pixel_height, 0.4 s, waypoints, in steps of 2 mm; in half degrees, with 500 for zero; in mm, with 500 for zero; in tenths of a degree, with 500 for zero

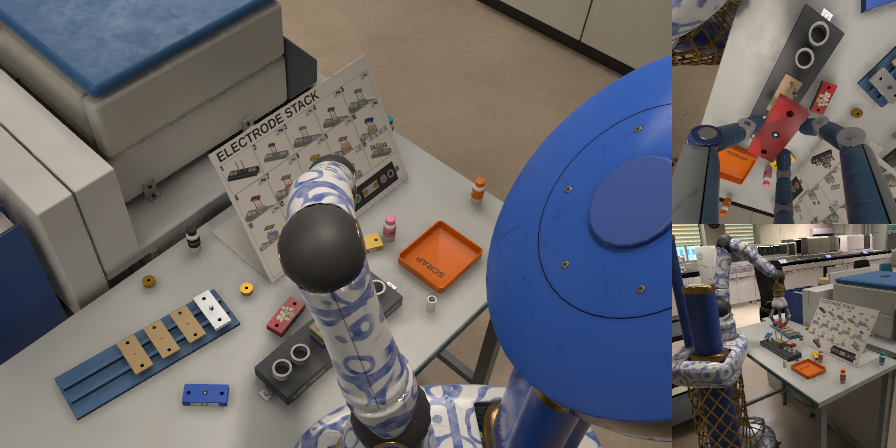R -3 1082 784, 0 100 0, -70 1 71, 43, tips 0 -34 146, 23 14 146, -24 13 146. Base. Camera 2111, 0 77 64, 100 0 0

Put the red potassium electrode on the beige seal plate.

R330278514500499499485t500506498i497495499m500496499 B500500500
